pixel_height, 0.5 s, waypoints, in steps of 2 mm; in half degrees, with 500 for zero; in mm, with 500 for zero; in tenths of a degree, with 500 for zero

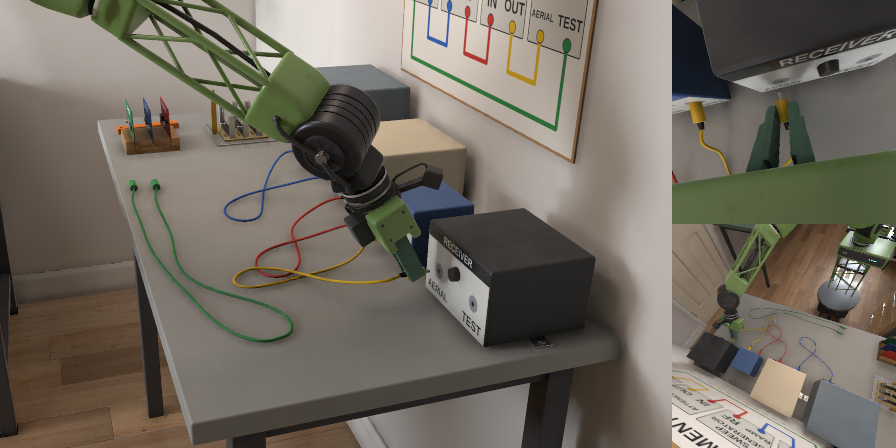R 117 503 975, 46 87 16, 34 0 -94, 12. Base. Camera 1344, 1 40 92, 100 -2 0

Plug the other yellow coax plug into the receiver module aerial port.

R422275421501501500488
